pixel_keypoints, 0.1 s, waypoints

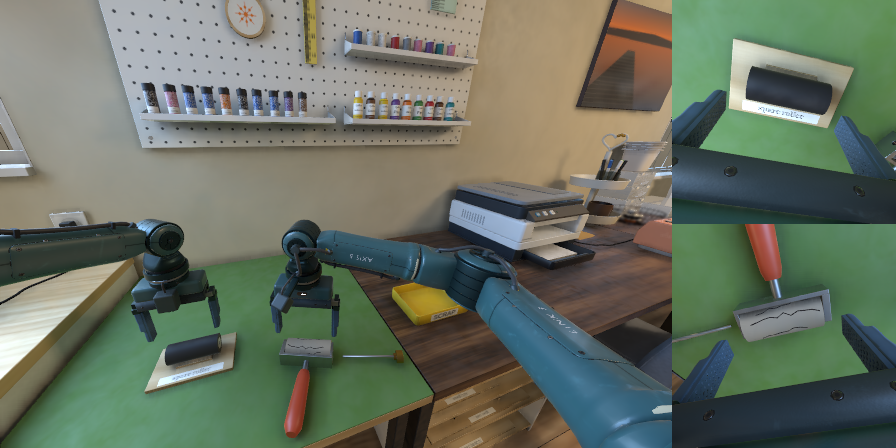R -64 223 484, -1 93 36, -100 -4 6, 110. L -321 219 476, -1 93 36, 95 -10 29, 110. Base. Camera 1233, 0 -93 -36

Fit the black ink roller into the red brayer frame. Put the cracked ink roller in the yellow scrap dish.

R470599531499668529444663527 L342597528388654525320676528 B500500500
